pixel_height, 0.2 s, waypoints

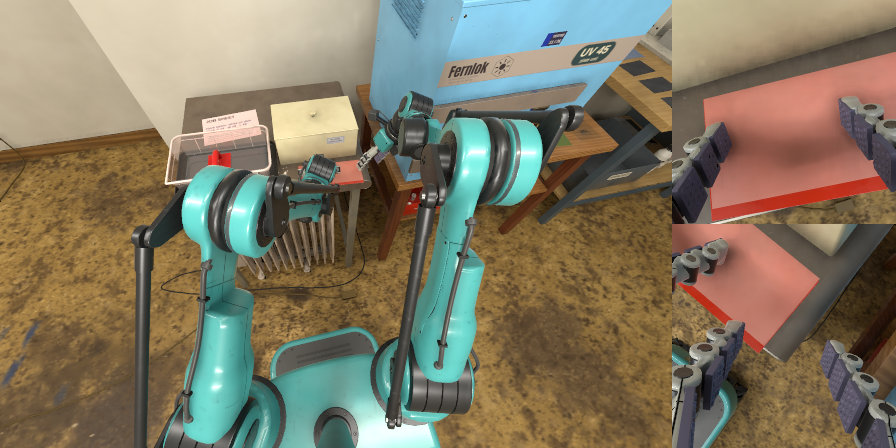R 110 697 642, -32 93 19, 80 16 58, 66. L -58 748 645, -8 76 64, 99 0 11, 91. Camera 765, 0 86 51, 100 0 0

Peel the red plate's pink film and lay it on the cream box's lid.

R369162058 L324171014499519500499
